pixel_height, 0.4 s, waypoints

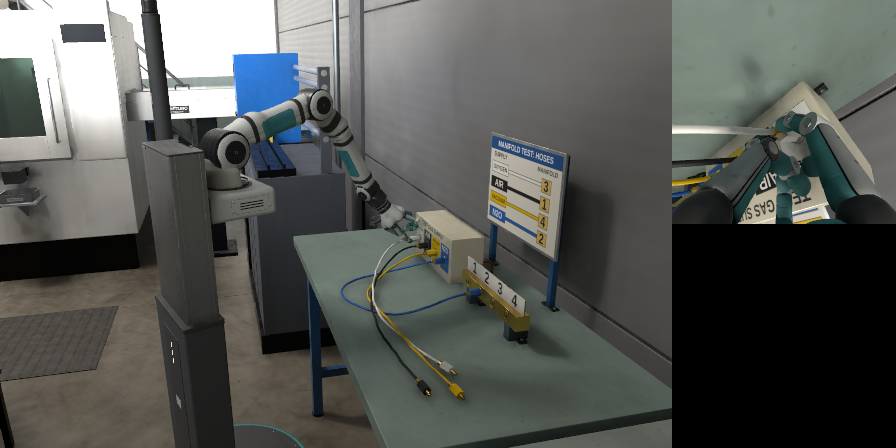R 268 697 2013, 64 77 3, 76 -64 4, 39, tips 0 28 100, 8 -14 144, 16 21 108, -16 22 108, -13 -9 146. Base. Camera 776, -1 30 95, 100 2 0

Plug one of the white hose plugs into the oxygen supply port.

R414235083501500499499t500500500i488512491m499500500r499500500l517507490 B500500500
